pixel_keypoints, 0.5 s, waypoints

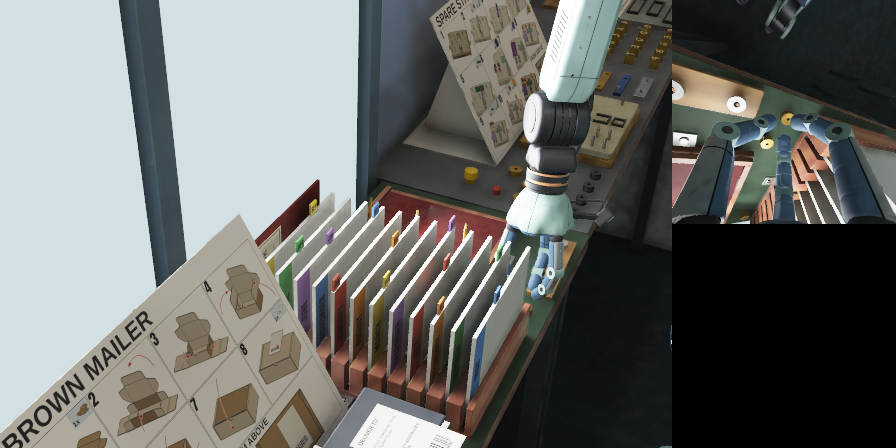R 286 91 1392, -8 94 32, -53 23 -81, 20, tips 0 -19 147, 15 9 147, -15 9 147. Base. Camera 894, 0 -83 -56

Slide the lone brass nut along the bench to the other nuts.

R659409498651523495645530502t500504499i497499500m503499500
